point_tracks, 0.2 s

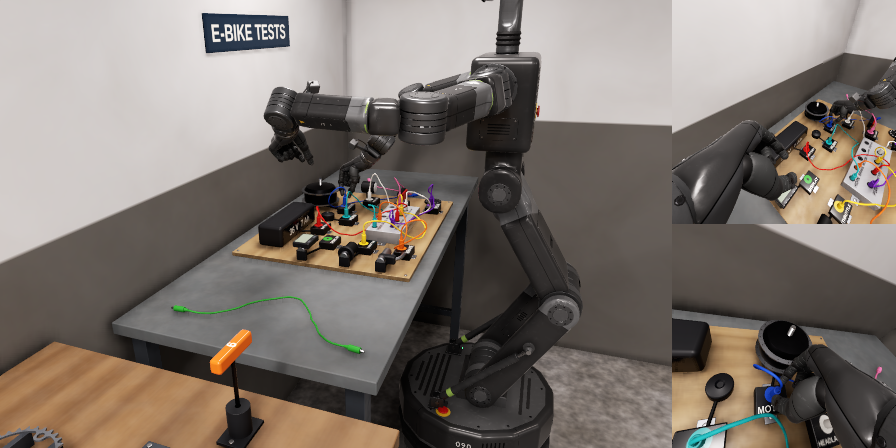R 34 -106 1759, -18 97 18, -62 -26 74, 8, tips 15 31 124, 15 63 126, 6 44 75, -10 41 66, -21 39 59. L -79 -166 1317, 47 63 62, 62 26 -74, 11, tips 15 -29 125, 15 -66 126, 6 -43 74, -10 -40 66, -22 -39 59. Base. Camera 1421, -2 -94 -35
0: (351.6, 157.1, 1.738)
1: (347.6, 192.7, 1.749)
2: (342.4, 191.0, 1.769)
3: (0.015, 0.031, 0.124)
4: (0.015, 0.063, 0.126)
5: (0.006, 0.044, 0.075)
6: (-0.010, 0.041, 0.066)
7: (-0.021, 0.039, 0.059)
10: (278.9, 122.9, 1.243)
11: (307.7, 159.1, 1.306)
12: (300.8, 157.1, 1.329)
13: (0.015, -0.029, 0.125)
14: (0.015, -0.066, 0.126)
15: (0.006, -0.043, 0.074)
16: (-0.010, -0.040, 0.066)
17: (-0.022, -0.039, 0.059)
base: (0.000, 0.000, 0.000)

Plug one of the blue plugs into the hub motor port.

0: (351.4, 156.9, 1.736)
1: (346.7, 192.4, 1.750)
2: (342.9, 191.1, 1.765)
3: (0.015, 0.036, 0.124)
4: (0.016, 0.057, 0.126)
5: (0.006, 0.044, 0.074)
6: (-0.010, 0.041, 0.065)
10: (278.9, 122.9, 1.243)
11: (307.7, 159.1, 1.306)
12: (300.8, 157.0, 1.329)
13: (0.015, -0.028, 0.125)
14: (0.015, -0.065, 0.125)
17: (-0.021, -0.039, 0.059)
